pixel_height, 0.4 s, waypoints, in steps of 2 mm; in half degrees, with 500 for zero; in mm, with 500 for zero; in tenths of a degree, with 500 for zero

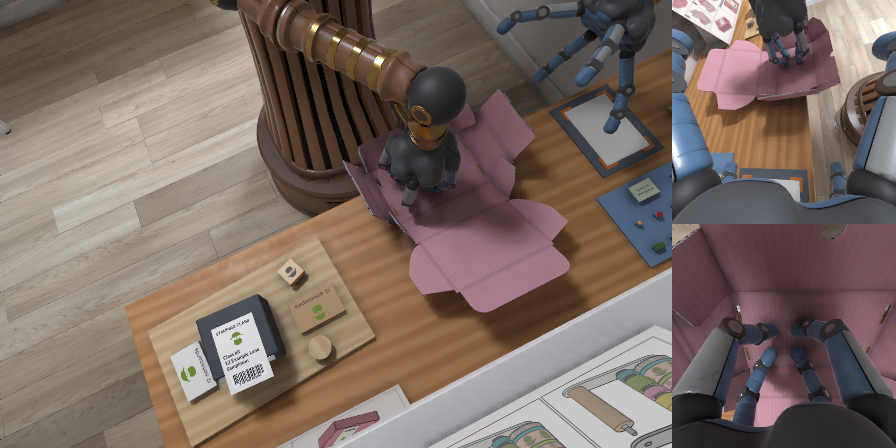R 107 780 365, 0 100 0, 94 0 -34, 36, tips 0 -27 179, 27 0 179, 0 28 179, -28 0 179. L 350 650 496, -66 55 -51, -74 -33 59, 195, tips 0 133 162, 136 0 163, 0 -136 163, -136 0 163. Base. Camera 1601, -7 94 34, 100 7 0

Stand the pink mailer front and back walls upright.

R414183407500500500503t500500500i502502501m500502501r499500501 L516106474502509544500t500500500i497500501m500503501r503500501 B500500500
